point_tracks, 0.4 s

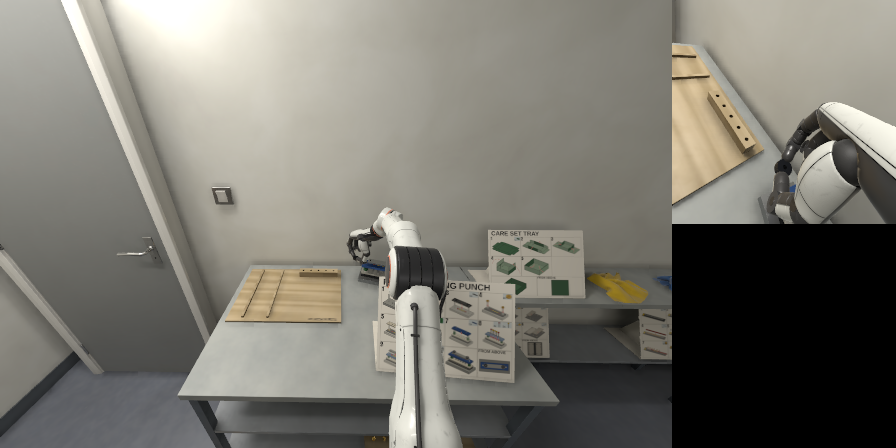R 94 163 1034, -9 89 45, -46 -43 77, 7, tips 25 47 154, 26 87 156, 9 64 89, -14 61 79, -31 60 72. Base. Camera 756, 0 -89 -46
0: (359.0, 235.9, 0.980)
1: (357.0, 260.1, 1.023)
2: (353.8, 256.8, 1.044)
3: (0.025, 0.047, 0.154)
4: (0.026, 0.087, 0.156)
5: (0.009, 0.064, 0.089)
6: (-0.014, 0.061, 0.079)
7: (-0.031, 0.060, 0.072)
base: (0.000, 0.000, 0.000)

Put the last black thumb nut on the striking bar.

0: (374.2, 234.2, 1.010)
1: (371.2, 257.4, 1.056)
2: (368.4, 255.1, 1.070)
3: (0.026, 0.066, 0.146)
4: (0.029, 0.068, 0.146)
